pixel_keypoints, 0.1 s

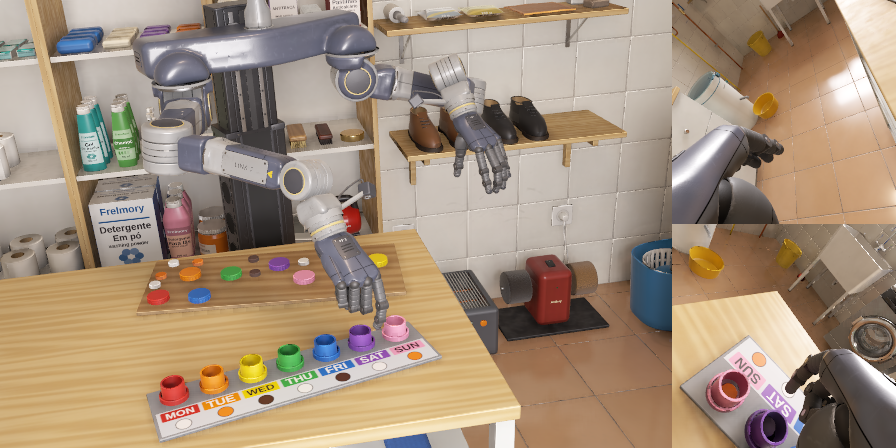R 42 147 1226, 7 91 40, 57 30 -77, 42, tips 15 8 118, 15 87 121, 7 44 70, -10 40 62, -22 40 55. L 292 -94 1597, 7 91 41, -46 -33 82, 96, tips 15 12 123, 21 -106 124, 4 -106 125, -13 -107 122, -28 -104 102. Base. Camera 691, -7 -91 -40

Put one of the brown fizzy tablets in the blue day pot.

R526520512517608512543630511t501495506i500503505m500500503r500500502l501499504 L636351500
